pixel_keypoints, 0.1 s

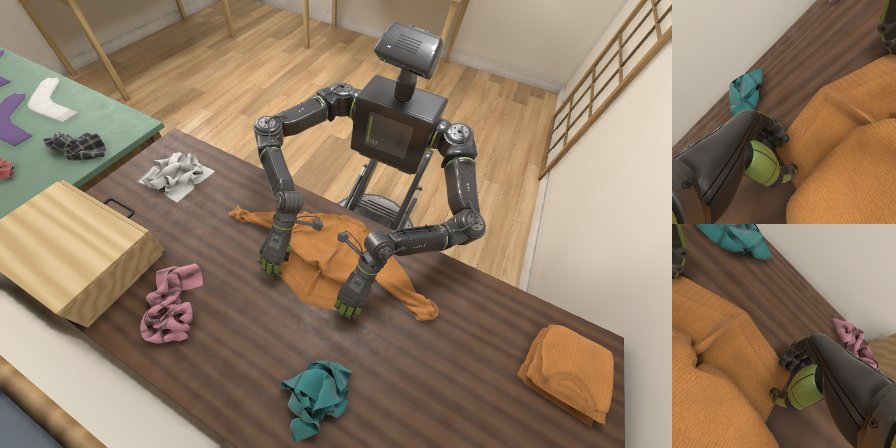R -172 131 951, -5 56 83, -40 75 -53, 36, tips 15 21 125, 21 72 125, 4 72 125, -13 73 122, -28 75 109. L 32 230 898, -5 56 83, 56 -67 49, 35, tips 15 -21 124, 21 -72 125, 4 -72 125, -13 -73 122, -28 -75 109. Base. Camera 886, 5 -56 -83

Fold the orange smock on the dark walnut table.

R441533504451548506441574501t500500500i500500500m500500501r500500500l500500500 L513590504516600506504625501t500500500i500500500m500499500r500500500l500500500 B500500500
